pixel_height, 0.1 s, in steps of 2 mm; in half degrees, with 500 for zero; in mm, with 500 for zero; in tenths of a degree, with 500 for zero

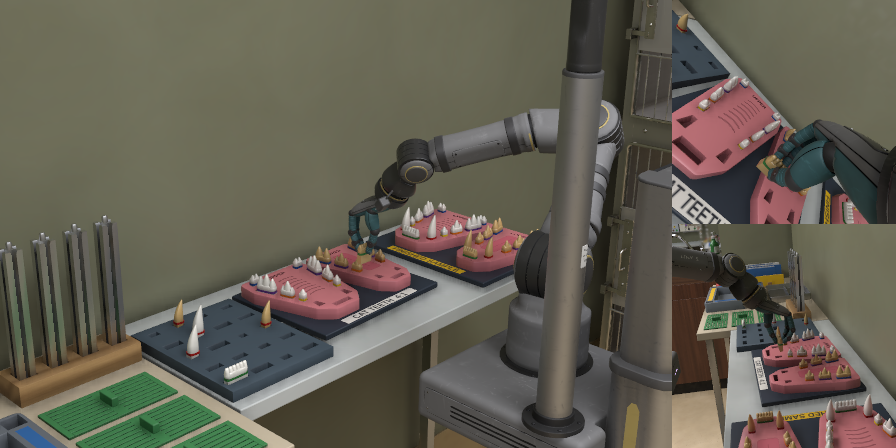R 55 695 1770, 0 100 -1, -73 0 69, 8, tips 13 29 105, 18 49 105, 4 50 105. Base. Camera 1605, 0 34 94, 100 0 0

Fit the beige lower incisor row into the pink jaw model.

R392253442500499500492t501508498i499495498m500497499 B500500500
